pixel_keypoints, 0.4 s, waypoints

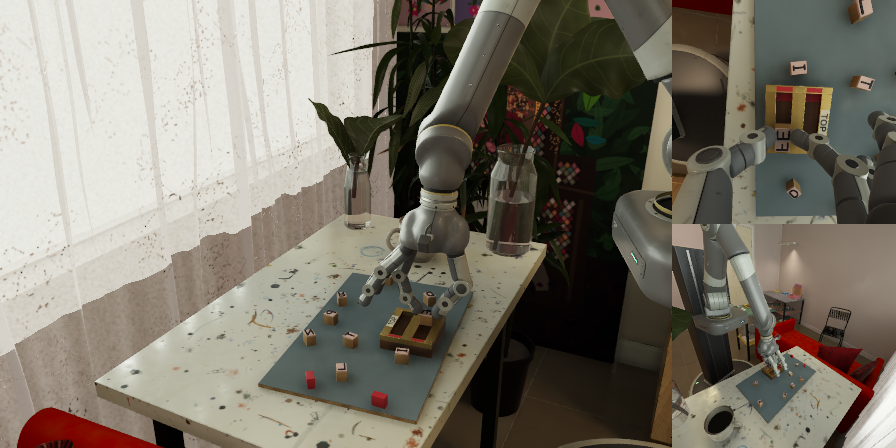R 157 138 1103, -6 95 29, -92 -16 35, 15, tips 0 -21 176, 30 104 171, 0 17 178, -30 103 172. Camera 615, -2 -93 -37

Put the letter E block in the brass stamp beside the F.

R598521502596621504584618500t500503499i500500500m500493498r500500500
